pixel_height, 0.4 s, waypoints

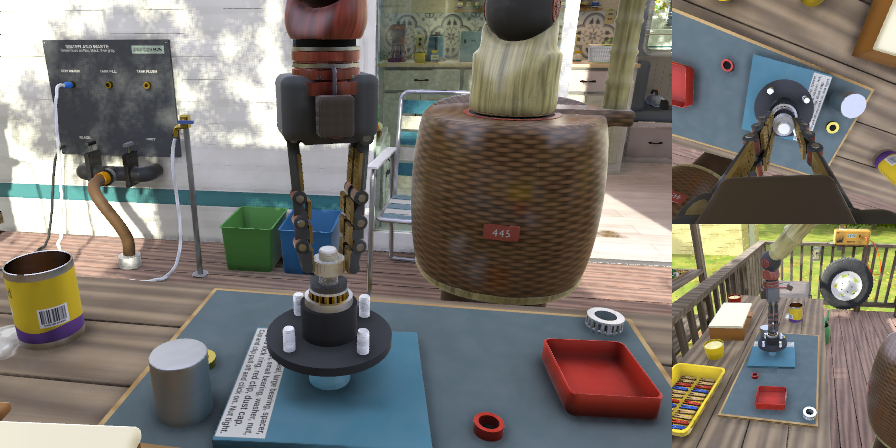R -9 217 527, 0 100 0, -98 0 -22, 32. Camera 400, 0 34 94, 100 1 0

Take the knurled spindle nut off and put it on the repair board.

R327249182500394500490
